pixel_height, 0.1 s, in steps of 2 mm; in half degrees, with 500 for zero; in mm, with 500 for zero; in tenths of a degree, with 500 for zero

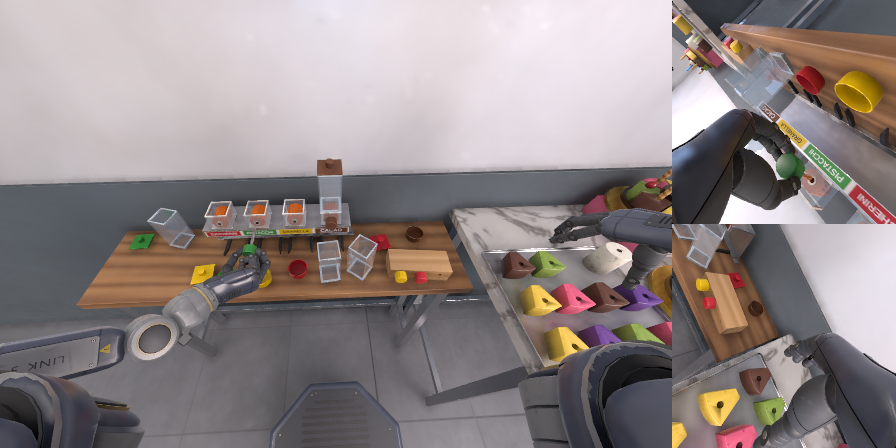R 471 365 232, 14 98 9, -53 0 84, 96, tips 15 -12 123, 21 106 124, 4 106 125, -13 107 122, -28 104 102. L -211 474 315, -7 10 99, -94 -34 -3, 23, tips 15 -26 124, 24 -65 126, 6 -65 125, -10 -43 56, -22 -42 51. Base. Camera 1419, 0 76 66, 100 0 0

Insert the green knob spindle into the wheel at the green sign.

R590257527500500500500 L249250473500500500485t502480494i498513496m500508497r500500500l501501500 B500500500
